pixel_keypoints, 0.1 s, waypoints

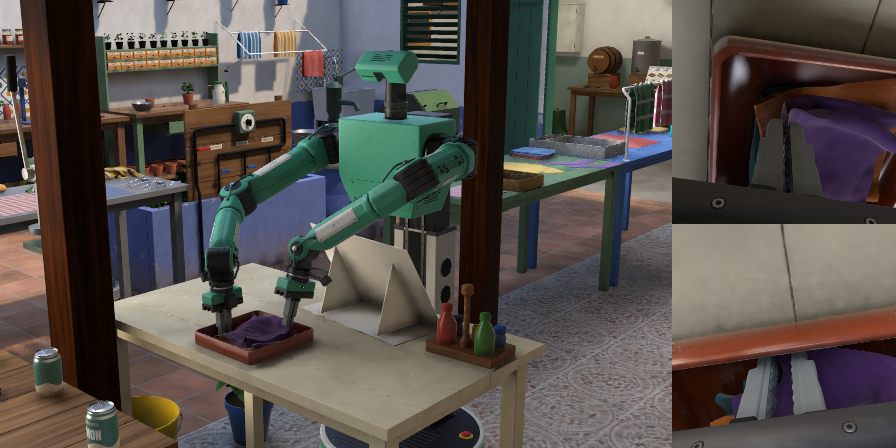R -313 302 2437, 3 98 21, 67 -18 72, 12. L -133 270 2392, -22 97 8, -65 -9 -75, 3. Base. Camera 887, -1 -97 -24

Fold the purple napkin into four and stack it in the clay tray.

R386598500385661502392658499 L461581500447644499455644501 B501501500
